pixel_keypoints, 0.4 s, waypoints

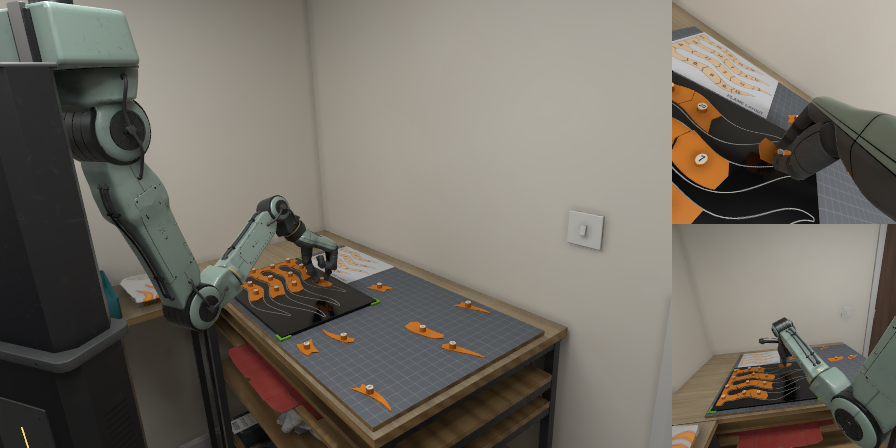R -42 153 1384, 9 95 30, 91 -20 36, 2, tips 19 40 148, 21 70 150, 8 52 81, -13 49 73. Base. Camera 628, -7 -95 -29

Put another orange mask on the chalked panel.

R474516557475570557479569555t500504499i500496499m500500500r500500500 B500500500
